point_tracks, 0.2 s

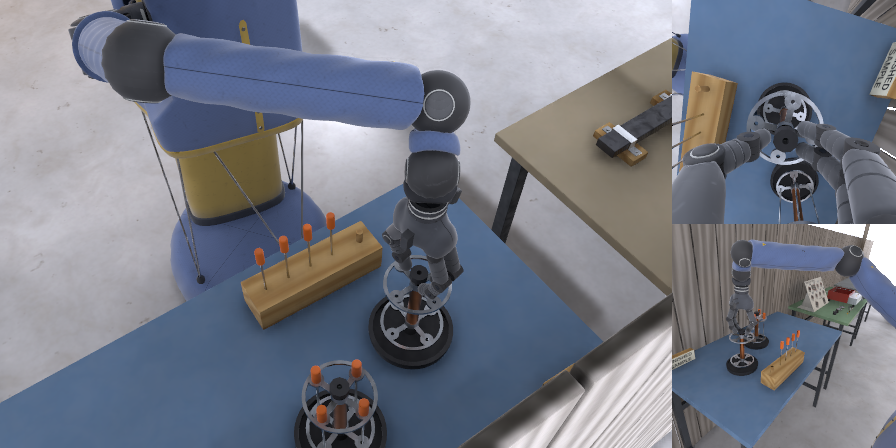R 141 81 1181, 2 59 81, 71 56 -43, 33, tips 0 -28 176, 15 27 178, -15 27 178. Base. Camera 1214, -1 -60 -80
0: (422.9, 229.8, 1.084)
1: (405.6, 261.5, 1.193)
2: (429.0, 279.8, 1.170)
3: (0.000, -0.028, 0.176)
4: (0.015, 0.027, 0.178)
5: (-0.015, 0.027, 0.178)
base: (0.000, 0.000, 0.000)

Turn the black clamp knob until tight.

0: (422.8, 230.7, 1.084)
1: (403.1, 265.0, 1.189)
2: (431.0, 277.5, 1.173)
3: (0.000, -0.029, 0.176)
4: (0.015, 0.026, 0.178)
